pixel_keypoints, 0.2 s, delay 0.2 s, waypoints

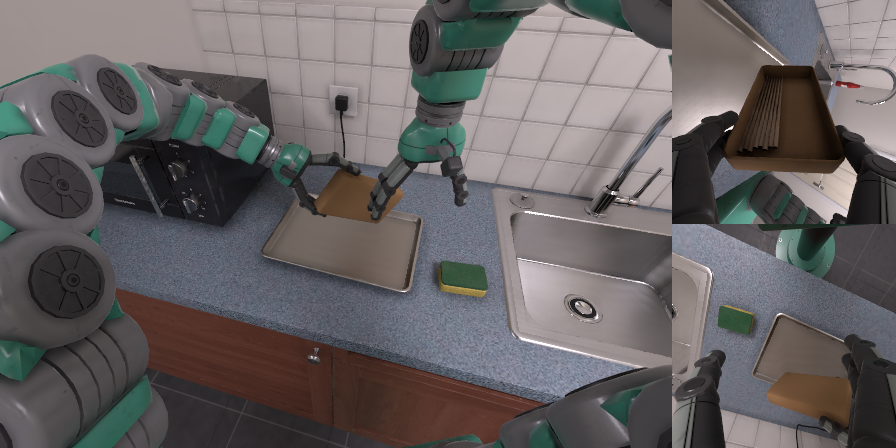R 136 -34 528, 0 73 68, -99 11 -12, 126, tips 0 -75 146, 12 74 147, -12 74 147. L 2 -73 697, 82 44 38, 58 -63 -53, 103, tips 0 62 146, 12 -58 147, -12 -60 147. Camera 587, 0 -73 -68

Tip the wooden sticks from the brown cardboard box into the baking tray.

R595368500 L455410496518417514492479469t500491501i500506501m500509501
